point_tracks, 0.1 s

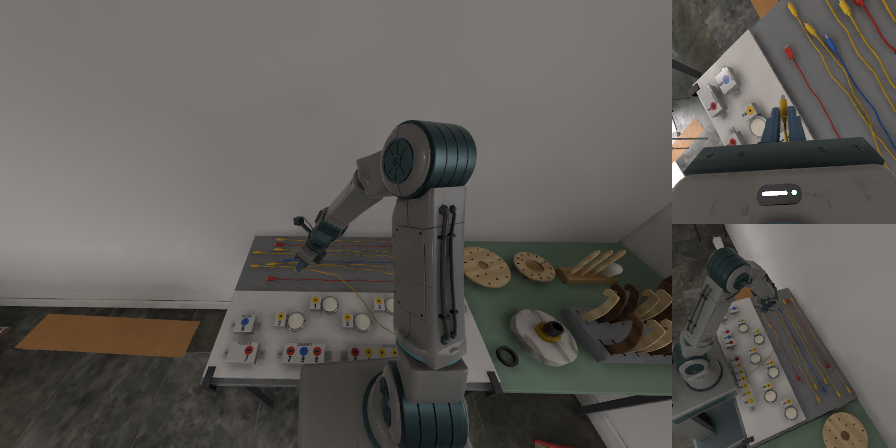R -118 143 753, -46 66 59, 45 -40 80, 11. Base. Camera 785, 0 -72 -69
0: (314.4, 243.9, 0.682)
1: (297.2, 268.0, 0.741)
2: (302.4, 263.0, 0.765)
base: (0.000, 0.000, 0.000)

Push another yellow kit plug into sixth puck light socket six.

0: (325.5, 241.7, 0.673)
1: (310.7, 267.5, 0.735)
2: (314.5, 264.7, 0.750)
